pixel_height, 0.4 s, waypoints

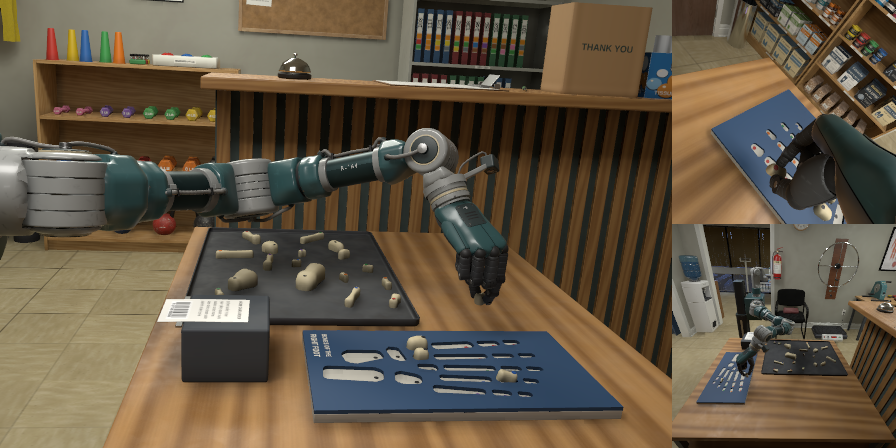R 236 330 895, 10 99 5, 48 0 -88, 2, tips 15 34 124, 16 59 126, 7 44 67, -10 41 59, -22 40 54. Base. Camera 413, 1 26 97, 100 -6 0

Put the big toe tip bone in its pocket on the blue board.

R512315057502529495498t502506498i501494498m500500500r500500500l500499501 B500500500
